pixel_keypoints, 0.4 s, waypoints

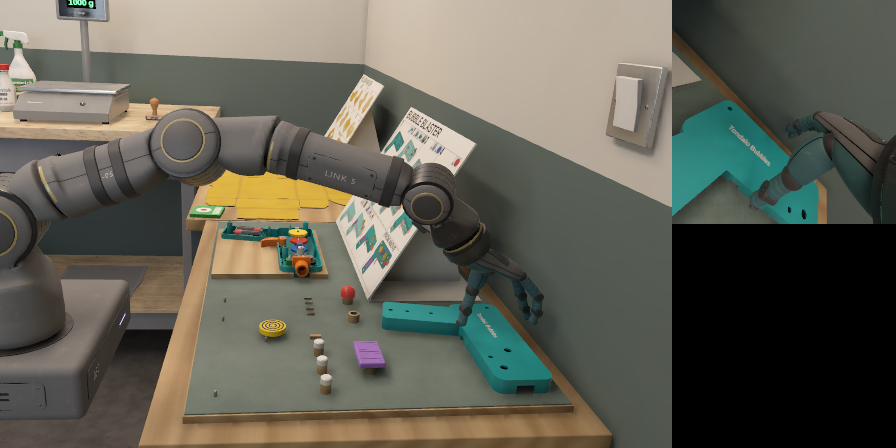R 225 131 887, 1 95 31, 99 -5 11, 81, tips 13 -11 103, 19 87 105, 5 90 105. Base. Camera 442, 5 -95 -30

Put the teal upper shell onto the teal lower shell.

R660546512623668512687661511t500508501i501496500m500496500 B500500500
